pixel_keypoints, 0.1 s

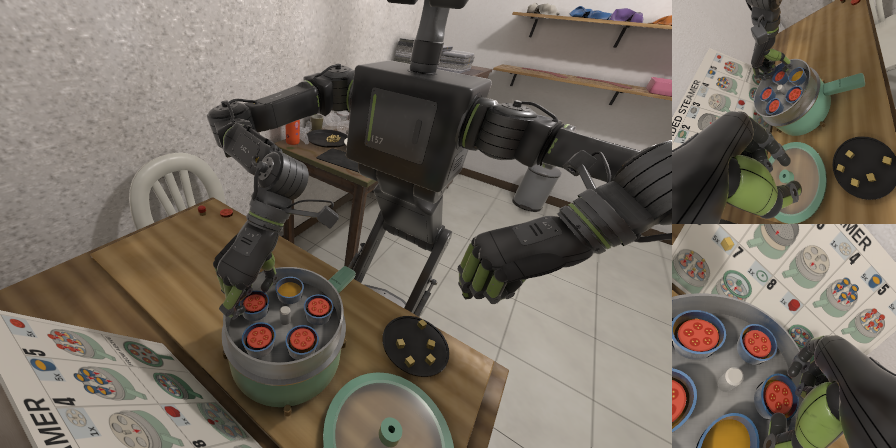R -142 134 526, -8 80 59, -52 47 -71, 27, tips 16 18 107, 16 76 108, 6 43 74, -10 41 65, -22 40 58. L 202 96 424, -9 81 58, 99 14 -4, 9, tips 15 -29 124, 15 -64 125, 6 -43 75, -10 -40 66, -21 -39 59. Base. Camera 1378, 8 -80 -59

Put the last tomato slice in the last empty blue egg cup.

R411535496427599500406629493t500499500i500500500r500500501l501499501 L681497500652603500635599500t500500500i499500500m500500500r500500500l500500500 B500500500
